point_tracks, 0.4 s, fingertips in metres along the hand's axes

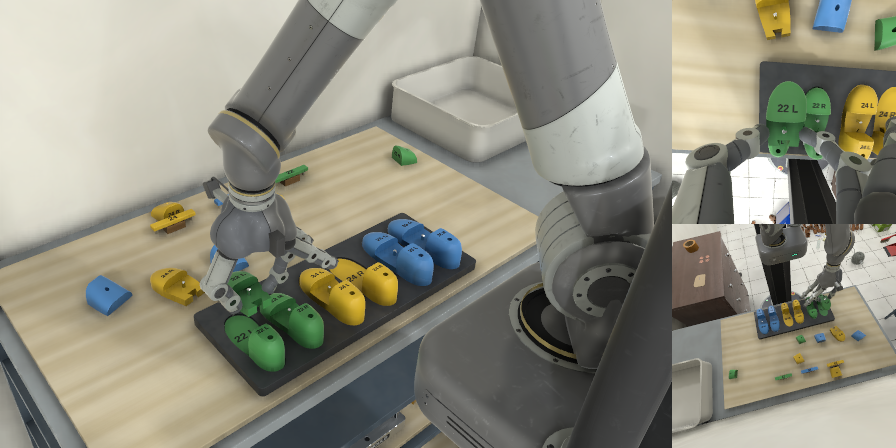R -124 100 968, -8 76 64, 75 -37 54, 39, tips 0 -32 175, 30 126 156, 0 31 177, -30 127 155. Base. Camera 781, 3 -81 -59
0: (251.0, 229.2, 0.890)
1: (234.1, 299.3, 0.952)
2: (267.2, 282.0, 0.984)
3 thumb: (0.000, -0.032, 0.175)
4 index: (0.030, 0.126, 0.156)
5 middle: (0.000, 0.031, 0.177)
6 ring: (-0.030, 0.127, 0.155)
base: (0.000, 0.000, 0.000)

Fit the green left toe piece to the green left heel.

0: (250.5, 262.7, 0.917)
1: (237.6, 326.8, 0.982)
2: (262.4, 313.9, 1.006)
3 thumb: (0.000, 0.004, 0.160)
4 index: (0.030, 0.126, 0.155)
5 middle: (0.000, -0.021, 0.150)
6 ring: (-0.030, 0.126, 0.155)
